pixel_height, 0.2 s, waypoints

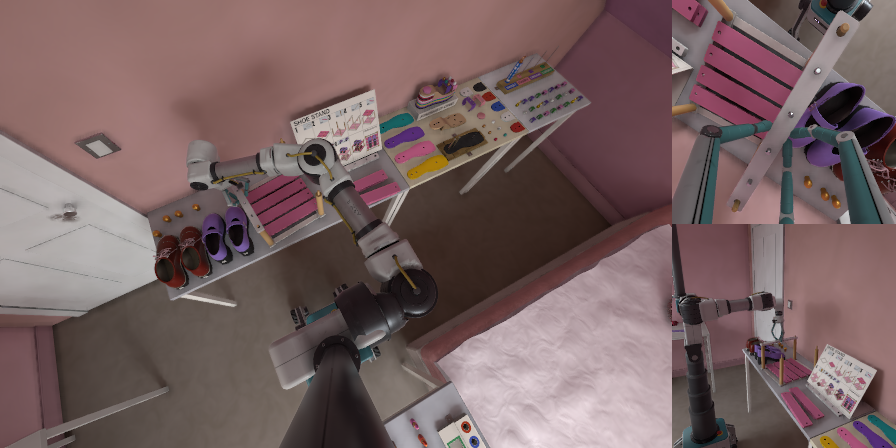R -386 951 476, 4 100 2, -84 4 -55, 23, tips 0 -26 199, 8 11 196, -8 11 196. Base. Camera 1171, 0 93 36, 100 0 0

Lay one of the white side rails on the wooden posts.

R238198218500500500485t500518495i494490496m507489496 B500500500
